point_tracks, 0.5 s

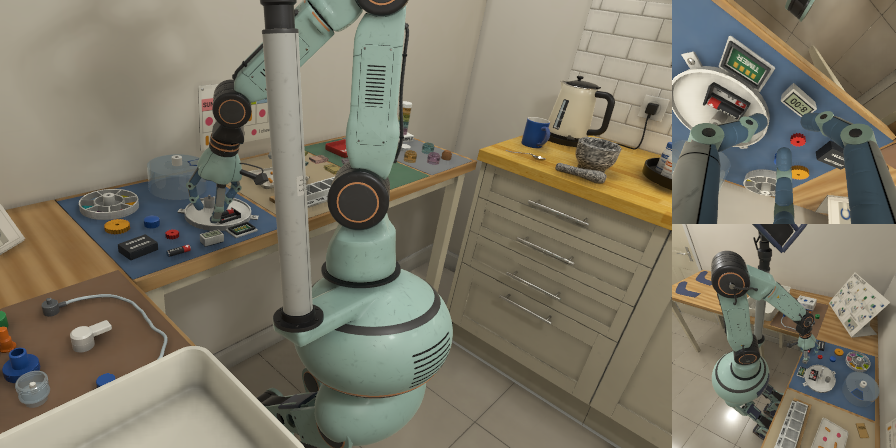R -271 -33 1093, -29 79 55, -63 27 -72, 41, tips 0 -29 147, 25 14 147, -25 14 147. Base. Camera 582, 10 -88 -47
0: (220.3, 161.1, 1.027)
1: (222.7, 204.3, 1.115)
2: (200.0, 211.4, 1.071)
3: (0.000, -0.029, 0.147)
4: (0.025, 0.014, 0.147)
5: (-0.025, 0.014, 0.147)
base: (0.000, 0.000, 0.000)

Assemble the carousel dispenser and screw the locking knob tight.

0: (194.5, 168.4, 0.995)
1: (192.7, 212.0, 1.080)
2: (190.5, 227.1, 1.029)
